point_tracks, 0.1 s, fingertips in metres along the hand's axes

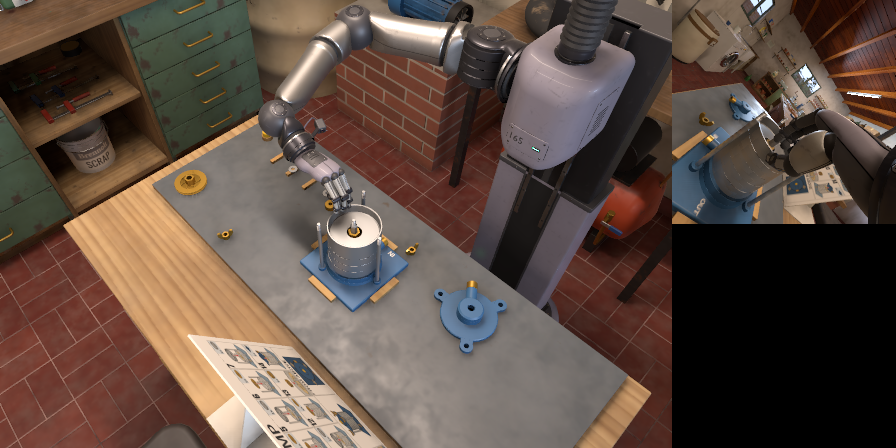R 9 -41 975, 33 84 44, 57 19 -80, 16, tips 13 25 104, 18 54 106, 3 53 105, -11 54 102. Base. Camera 1755, -3 -62 -78
0: (318.4, 144.9, 0.923)
1: (334.5, 200.2, 0.989)
2: (345.4, 203.2, 0.960)
3 thumb: (0.013, 0.025, 0.104)
4 index: (0.018, 0.054, 0.106)
5 middle: (0.003, 0.053, 0.105)
6 ring: (-0.011, 0.054, 0.102)
base: (0.000, 0.000, 0.000)

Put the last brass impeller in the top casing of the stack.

0: (318.1, 141.7, 0.917)
1: (334.4, 197.5, 0.984)
2: (345.4, 200.5, 0.955)
